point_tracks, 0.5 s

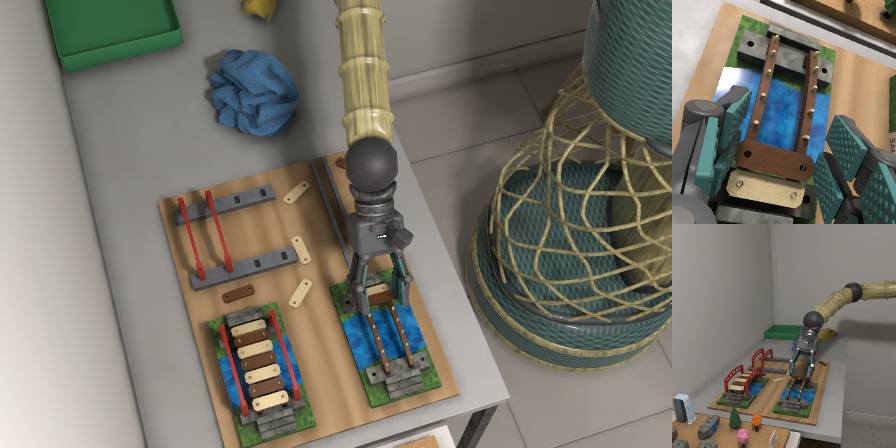R 74 120 1538, 8 93 35, -95 18 -25, 57. Camera 2299, 2 -48 -88
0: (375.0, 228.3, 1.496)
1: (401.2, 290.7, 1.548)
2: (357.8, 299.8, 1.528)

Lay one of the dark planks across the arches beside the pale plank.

0: (374.7, 231.7, 1.501)
1: (398.2, 294.3, 1.552)
2: (360.4, 302.2, 1.536)
